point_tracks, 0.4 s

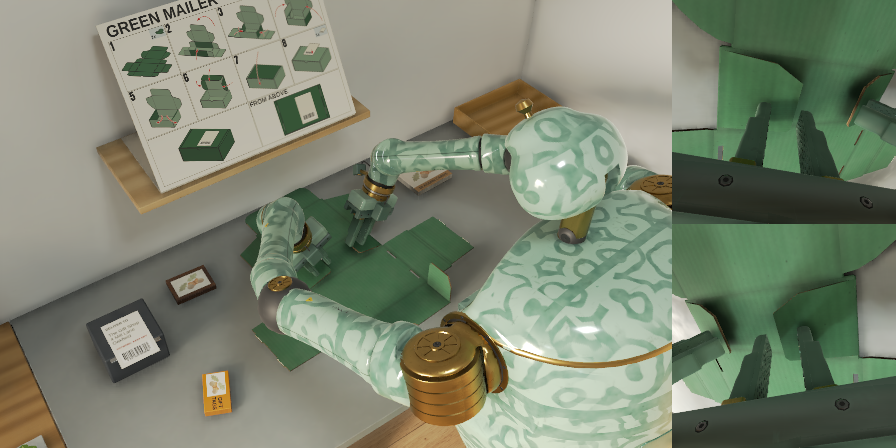R 45 34 1656, -34 83 44, 71 -8 70, 26. L -35 88 1607, 35 46 82, 71 -70 10, 25. Base. Camera 1982, -2 -71 -70
0: (374.3, 192.5, 1.604)
1: (347.9, 239.2, 1.640)
2: (362.0, 237.3, 1.672)
10: (297.3, 239.1, 1.509)
11: (326.1, 256.3, 1.609)
12: (311.2, 271.1, 1.605)
base: (0.000, 0.000, 0.000)

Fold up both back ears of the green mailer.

0: (395.1, 160.9, 1.559)
1: (362.0, 212.0, 1.586)
2: (394.3, 205.3, 1.651)
10: (284.8, 224.3, 1.431)
11: (321.6, 239.0, 1.537)
12: (285.3, 271.2, 1.518)
